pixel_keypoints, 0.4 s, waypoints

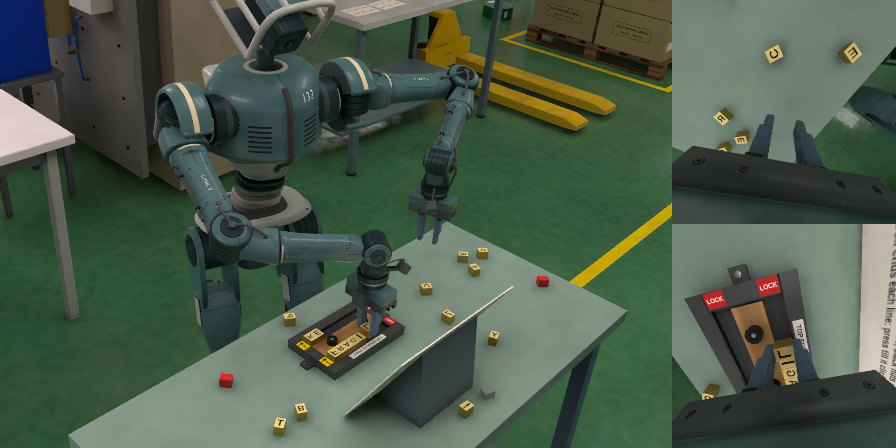R 72 228 1773, -5 85 53, 72 40 -57, 25. L 231 32 1997, -6 85 52, -91 -26 33, 28. Base. Camera 1163, 6 -85 -52

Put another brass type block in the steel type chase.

R534591502523650500535661503 L596455500 B500500500
